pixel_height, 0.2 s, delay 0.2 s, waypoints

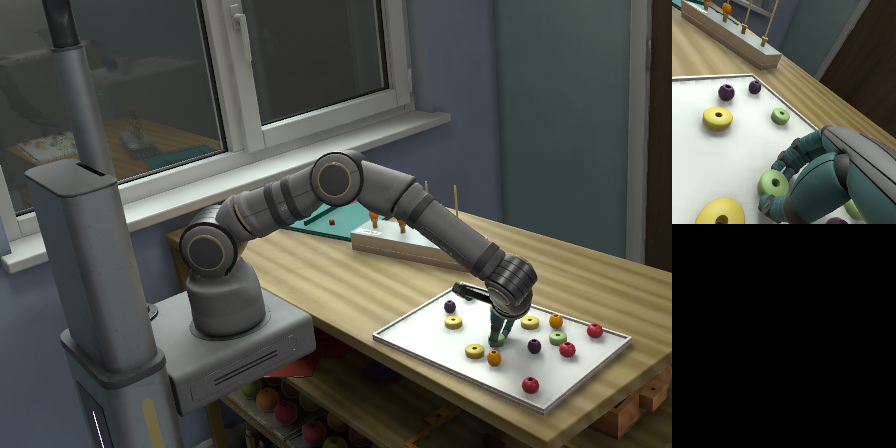R 202 724 1194, -26 95 16, 53 0 85, 22, tips 13 21 104, 20 56 105, 6 55 105. Base. Camera 746, -5 37 93, 99 12 0

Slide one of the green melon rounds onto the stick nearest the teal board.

R491311059500501500485t501509498i500495499m499495499 B500499500
